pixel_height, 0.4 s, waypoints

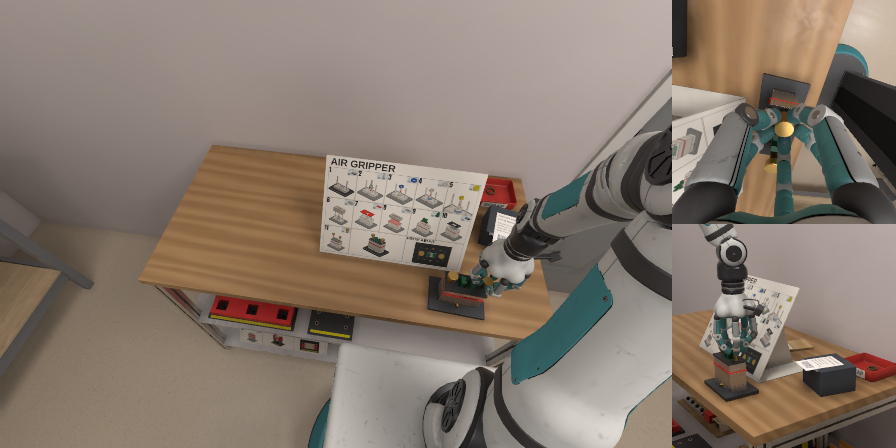R 379 731 338, 0 100 0, -80 0 -61, 24, tips 0 -19 147, 18 -6 147, 12 16 147, -13 17 147, -19 -6 147. Base. Camera 867, 0 82 57, 100 0 0

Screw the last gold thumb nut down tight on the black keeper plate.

R488280136501593500481t500514491i481507488m485482487r513481488l519506488 B500500500
